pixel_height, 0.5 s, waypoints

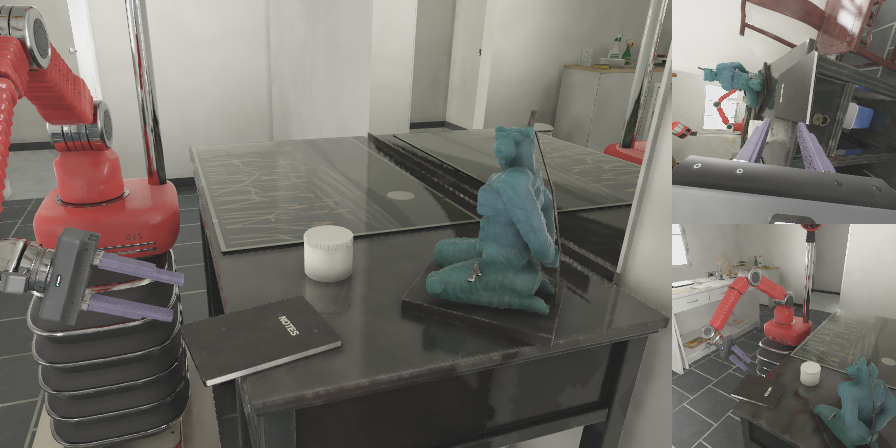R -248 401 693, 91 35 21, -33 93 -15, 50. Camera 461, 0 37 93, 100 -1 0

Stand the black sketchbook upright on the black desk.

R185328007511535461500
